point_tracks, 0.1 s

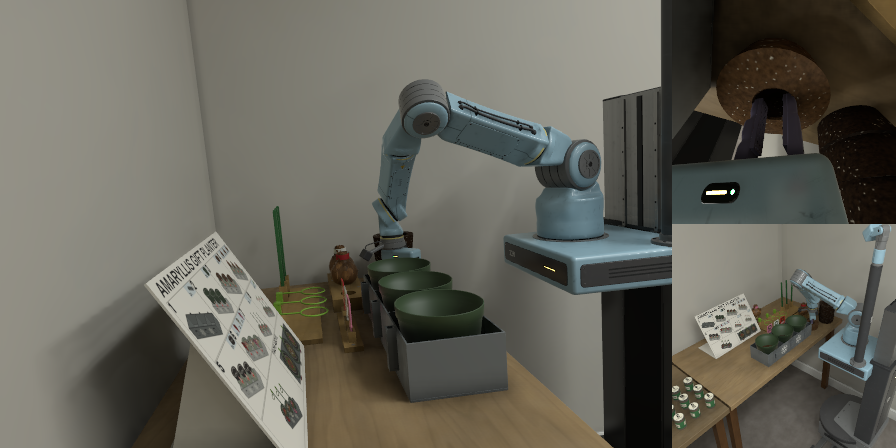R 163 151 1231, 10 99 12, -70 -2 71, 20. Base. Camera 369, -9 -99 -12
0: (390.8, 235.0, 1.216)
1: (400.1, 278.9, 1.217)
2: (388.6, 277.3, 1.245)
base: (0.000, 0.000, 0.000)

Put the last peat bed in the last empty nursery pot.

0: (390.1, 226.2, 1.213)
1: (399.9, 270.2, 1.212)
2: (387.4, 268.7, 1.243)
